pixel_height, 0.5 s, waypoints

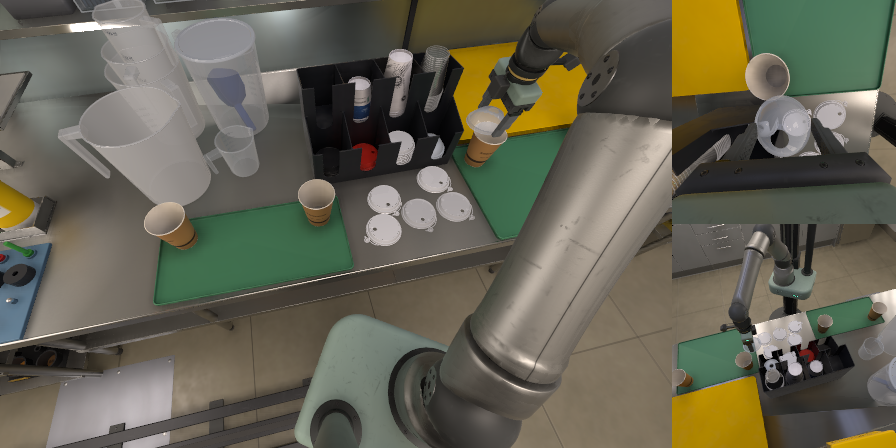R 374 466 560, 0 99 12, 19 12 -97, 76. Base. Head 20 60. Camera 672, 0 87 50, 100 0 0

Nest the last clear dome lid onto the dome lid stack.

R453106198500498503498 B500500500
